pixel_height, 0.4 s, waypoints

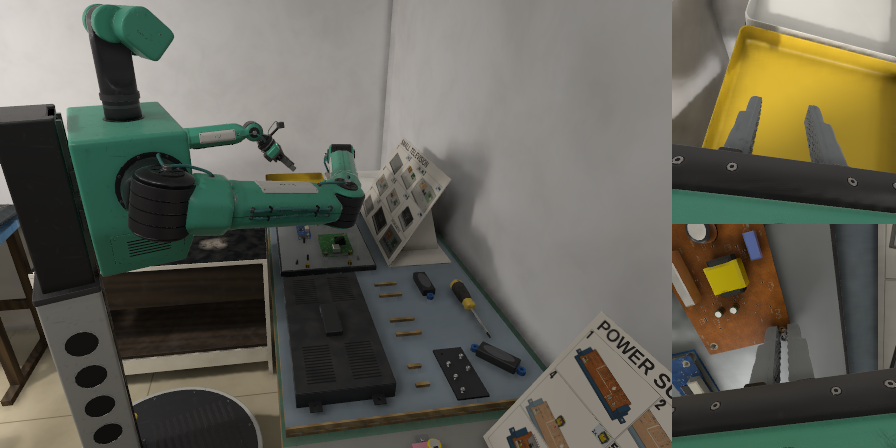R 27 627 1314, 0 100 1, 100 0 9, 8. L -163 588 1694, 69 71 17, 24 0 -97, 42. Base. Camera 684, 1 45 89, 100 -3 0

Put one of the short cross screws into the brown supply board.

R337216055499500500492 L291165096
